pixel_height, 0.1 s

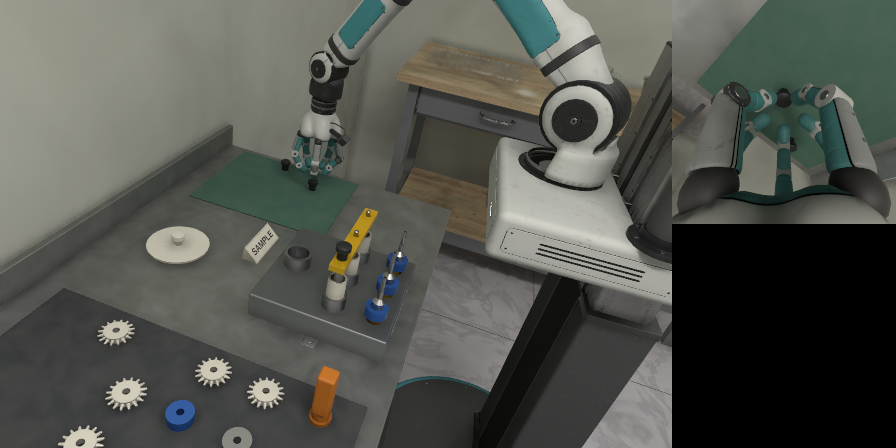R 31 570 1121, 0 100 0, -94 0 35, 38, tips 0 -27 146, 26 -8 147, 16 22 146, -16 22 146, -26 -8 147. Base. Camera 638, 8 54 84, 99 -15 0

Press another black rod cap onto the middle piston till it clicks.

R313175043500500500499t500499500i500500500m501500499r500500500l500500500 B500500500
